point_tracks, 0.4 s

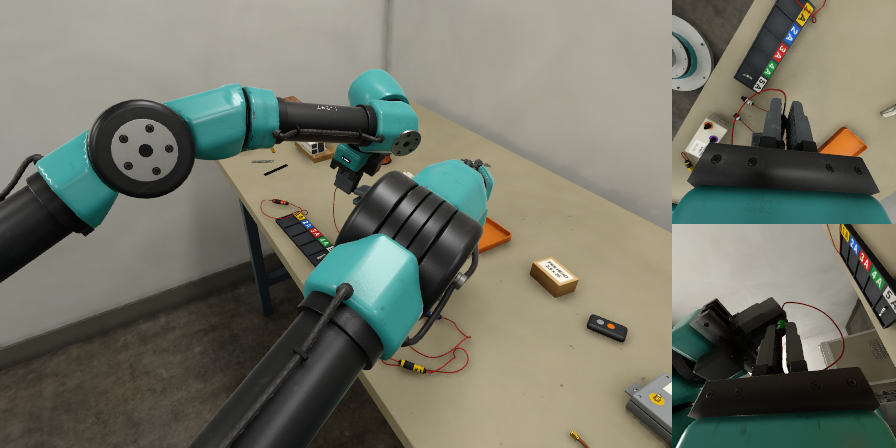R 53 -54 840, -85 -29 45, -8 90 43, 9. L 21 -83 864, -25 65 72, 54 -52 66, 11. Camera 600, -4 -81 -59
0: (420.5, 212.2, 0.787)
1: (363.2, 187.7, 0.834)
2: (361.5, 201.6, 0.847)
10: (364.1, 132.9, 0.778)
11: (349.8, 177.8, 0.874)
12: (341.7, 184.9, 0.854)

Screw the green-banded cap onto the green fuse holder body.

0: (420.6, 212.1, 0.787)
1: (363.6, 184.1, 0.831)
2: (361.2, 204.8, 0.850)
10: (364.0, 133.0, 0.778)
11: (348.4, 179.1, 0.871)
12: (343.1, 183.7, 0.857)
